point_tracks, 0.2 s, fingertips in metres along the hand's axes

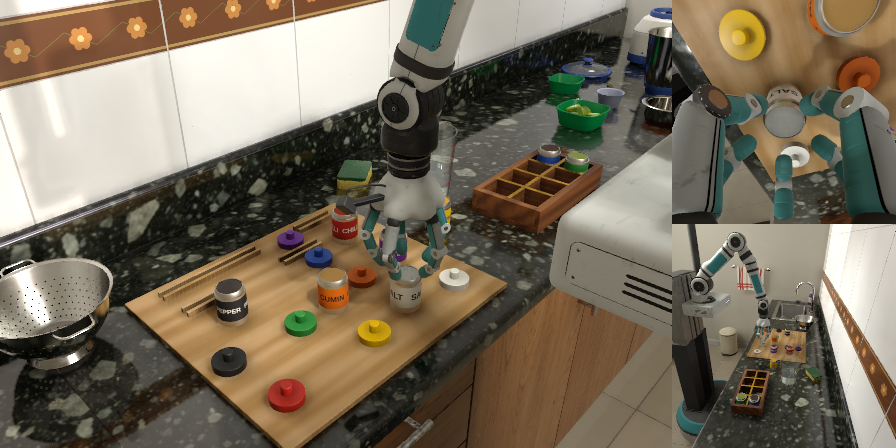R 107 53 925, 4 86 50, 51 -45 74, 56, tips 0 -36 147, 34 -11 147, 21 29 147, -21 29 147, -34 -11 147. Base. Camera 1463, -3 -86 -50
0: (407.1, 187.8, 0.865)
1: (394.4, 270.5, 0.897)
2: (415.4, 246.1, 0.953)
3 thumb: (0.000, -0.036, 0.147)
4 index: (0.034, -0.011, 0.147)
5 middle: (0.021, 0.029, 0.147)
6 ring: (-0.021, 0.029, 0.147)
7 little: (-0.034, -0.011, 0.147)
base: (0.000, 0.000, 0.000)

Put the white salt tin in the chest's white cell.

0: (407.6, 199.2, 0.876)
1: (395.0, 280.5, 0.908)
2: (415.7, 255.9, 0.964)
4 index: (0.033, -0.011, 0.146)
5 middle: (0.021, 0.028, 0.147)
